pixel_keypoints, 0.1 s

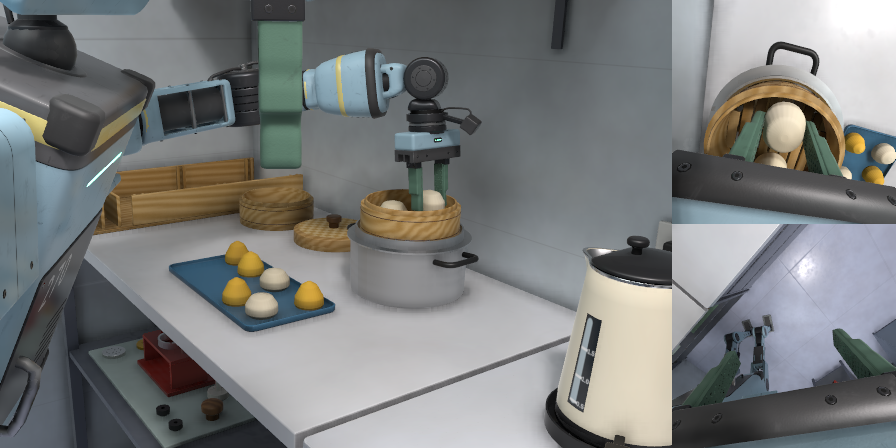R -34 -57 429, -1 96 28, 9 28 -96, 110. L 160 -38 1240, 5 98 19, -80 15 -59, 45. Base. Camera 477, 2 -96 -28

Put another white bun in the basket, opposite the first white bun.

R441092501 L589387507579494509603487506
